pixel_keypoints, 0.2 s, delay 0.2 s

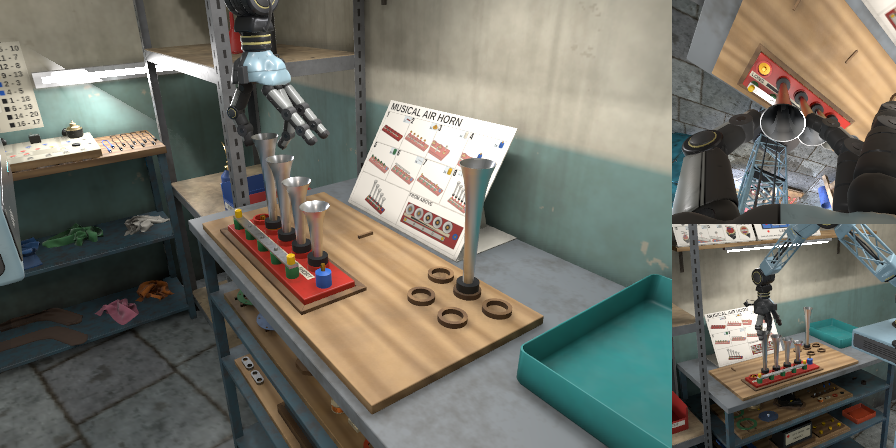R -150 -184 1041, 4 91 41, 91 14 -39, 59, tips 0 -42 176, 30 123 159, 0 40 178, -30 125 157. Base. Camera 523, -4 -91 -42

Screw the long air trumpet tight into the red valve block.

R423282501413372475446365527t500500500i500503497m500500500r500500500 B500500500
